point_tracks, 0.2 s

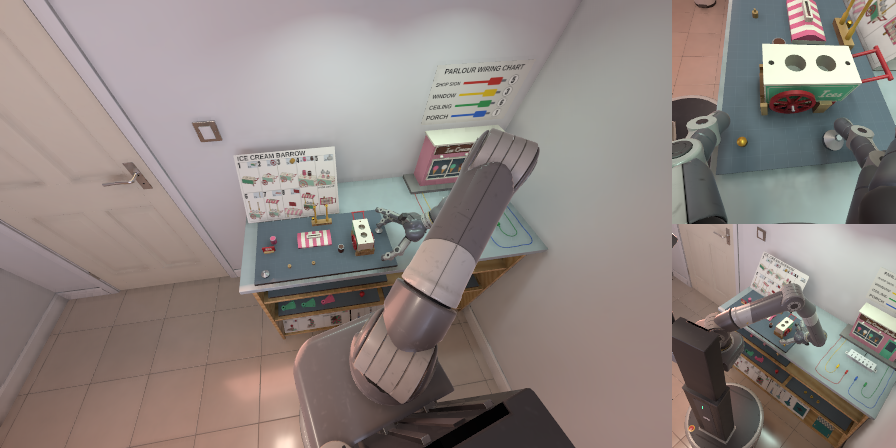R 190 61 981, -75 39 54, -3 -82 56, 126, tips 0 -77 176, 30 125 157, 0 72 178, -30 125 157. Base. Head -21 52. Camera 882, 0 -62 -78
0: (409.9, 226.8, 0.917)
1: (385.1, 254.7, 0.940)
2: (380.2, 223.2, 1.023)
3: (0.000, -0.077, 0.176)
4: (0.030, 0.125, 0.157)
5: (0.000, 0.072, 0.178)
6: (-0.030, 0.125, 0.157)
base: (0.000, 0.000, 0.000)
head: (-0.372, 0.902)

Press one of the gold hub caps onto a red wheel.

0: (406.6, 228.2, 0.889)
1: (384.3, 255.5, 0.939)
2: (383.0, 227.4, 1.010)
3: (0.000, -0.070, 0.176)
4: (0.030, 0.124, 0.157)
5: (0.000, 0.059, 0.178)
6: (-0.030, 0.124, 0.157)
head: (-0.371, 0.902)
